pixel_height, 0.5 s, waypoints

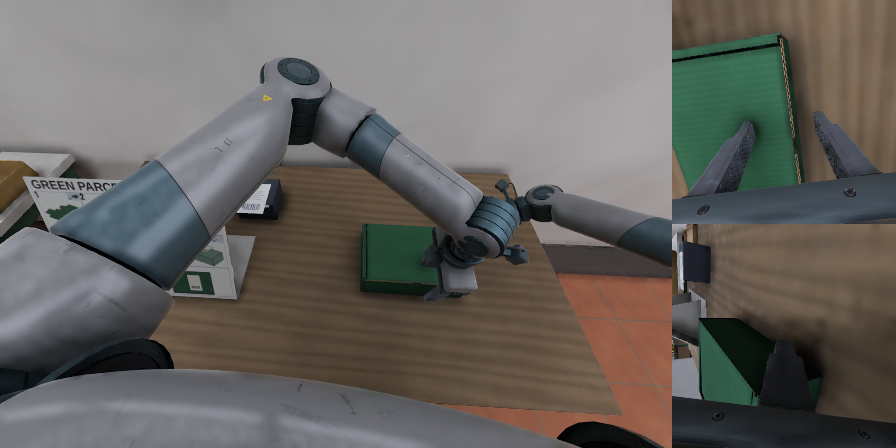R 287 615 405, -82 57 5, 57 82 -4, 0. L 215 558 240, 1 99 12, -5 12 -99, 72. Base. Head 9 54. Camera 643, 0 81 58, 100 0 0

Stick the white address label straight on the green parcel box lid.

R450218080 L422258153498496500499 B500500500 E500500
